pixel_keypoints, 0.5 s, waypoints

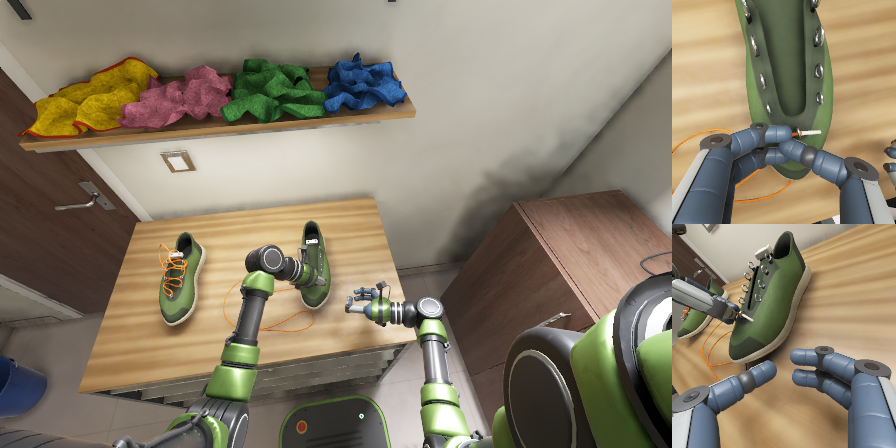R 48 226 878, -67 -14 73, 74 -18 65, 13, tips 0 -16 129, 12 14 131, -12 15 130. L -84 186 891, 10 38 92, 98 11 -16, 0, tips 0 4 128, 12 -1 130, -12 0 130. Base. Camera 1785, 0 -60 -80

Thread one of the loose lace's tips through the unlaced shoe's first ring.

R544627500512608503517604496t500500500i500500500m500498500 L464572487477586487468584489t500508502i500491501m500491501 B500500500
